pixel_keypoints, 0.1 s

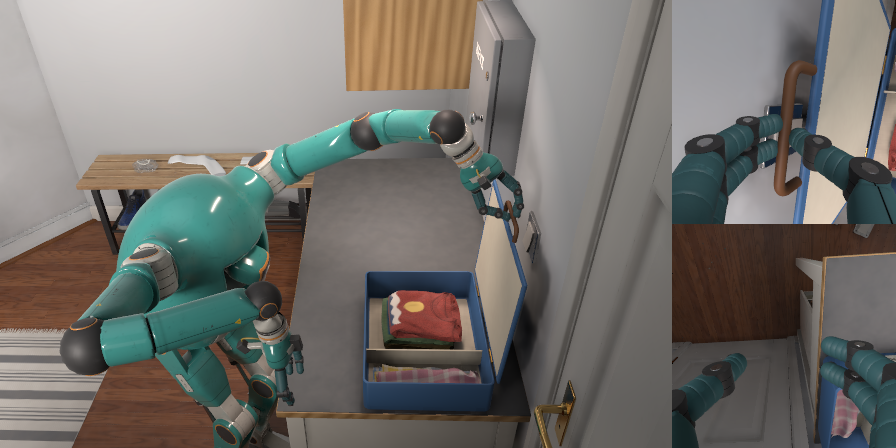R -90 326 1222, 19 80 58, 6 -60 80, 60, tips 0 -39 145, 12 38 146, -12 38 146. L 375 -27 1280, 63 73 27, -76 52 38, 5, tips 0 12 145, 12 -9 146, -12 -10 147. Base. Camera 1187, -4 -80 -59

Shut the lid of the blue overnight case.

R441676500453761498458710502t500500500i500500500m500500500 L637419502664485501671479503t500490496i500508497m500510496 B500500500
